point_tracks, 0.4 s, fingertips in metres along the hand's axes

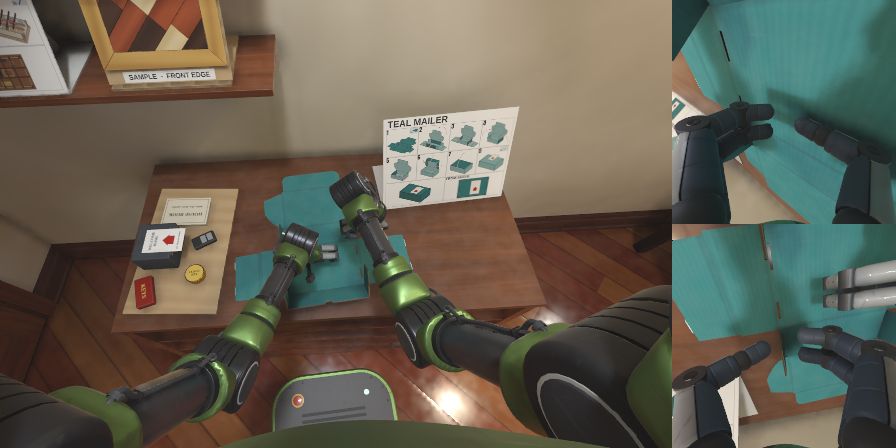R 70 29 967, -14 48 87, -98 3 -18, 26, tips 0 -22 129, 12 21 130, -12 21 131. L -24 106 1026, 55 20 81, -83 29 48, 20, tips 0 19 129, 12 -18 130, -12 -18 130. Base. Camera 960, 0 -49 -87
0: (368.4, 212.1, 0.863)
1: (366.5, 232.5, 0.971)
2: (351.3, 233.0, 0.963)
3 thumb: (0.000, -0.022, 0.129)
4 index: (0.012, 0.021, 0.130)
5 middle: (-0.012, 0.021, 0.131)
10: (303.2, 252.4, 0.928)
11: (322.1, 258.8, 1.036)
12: (332.5, 255.7, 1.017)
13 thumb: (0.000, 0.019, 0.129)
14 index: (0.012, -0.018, 0.130)
15 middle: (-0.012, -0.018, 0.130)
base: (0.000, 0.000, 0.000)

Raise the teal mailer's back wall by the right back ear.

0: (364.8, 193.5, 0.906)
1: (363.8, 215.9, 1.013)
2: (349.0, 216.2, 1.005)
5 middle: (-0.012, 0.022, 0.131)
10: (302.8, 254.6, 0.933)
11: (320.6, 261.3, 1.042)
12: (333.5, 257.4, 1.018)
13 thumb: (0.000, 0.029, 0.134)
